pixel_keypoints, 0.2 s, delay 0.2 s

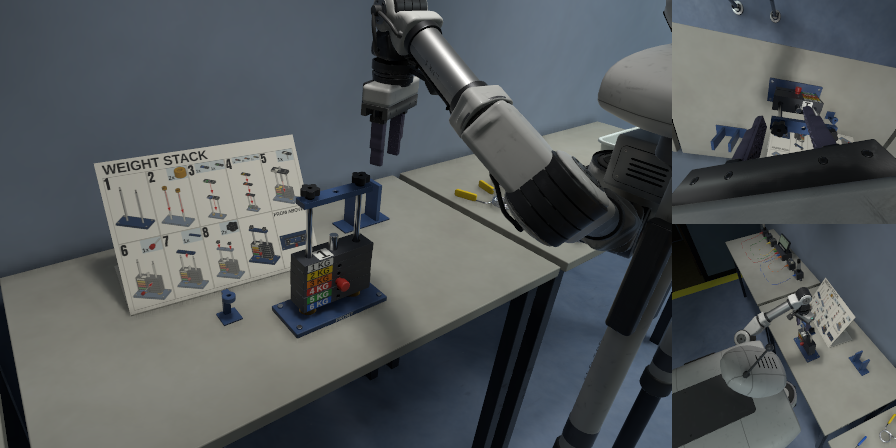R 84 -121 846, -5 87 49, -53 39 -75, 52. Base. Camera 652, 4 -87 -49

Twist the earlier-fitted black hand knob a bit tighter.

done
